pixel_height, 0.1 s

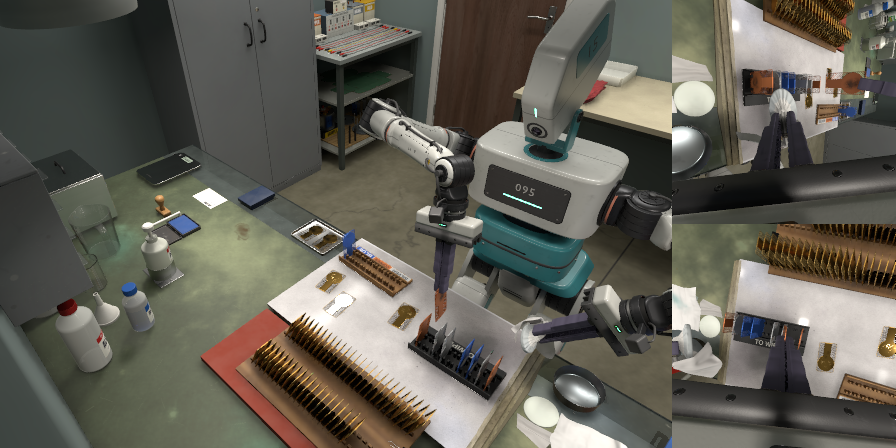R 210 717 717, -4 97 -24, -77 13 63, 1. L 403 760 617, -62 69 37, -60 -72 34, 10. Base. Camera 942, -2 60 80, 100 3 0

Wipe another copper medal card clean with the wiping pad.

R424272237494495492499 L515331189510507525491 B500500500
